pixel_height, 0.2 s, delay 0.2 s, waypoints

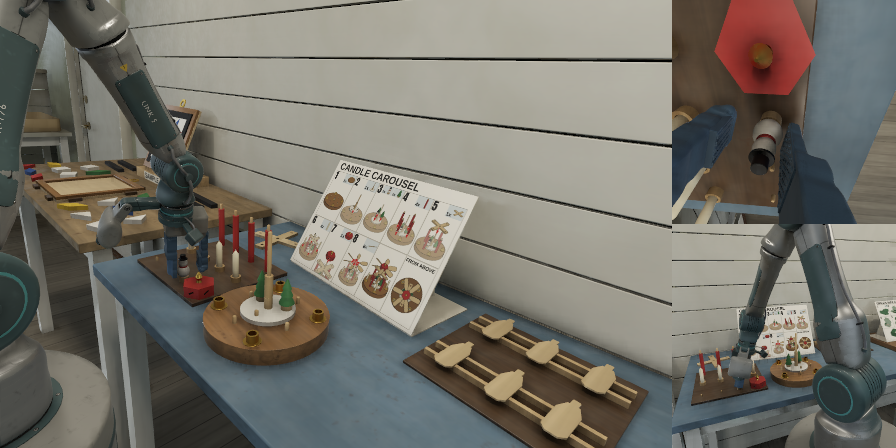R -324 402 826, -14 97 22, -86 -1 -51, 45. Base. Camera 442, 2 31 95, 100 -7 0

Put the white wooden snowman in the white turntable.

R177272031500500500470 B500501500
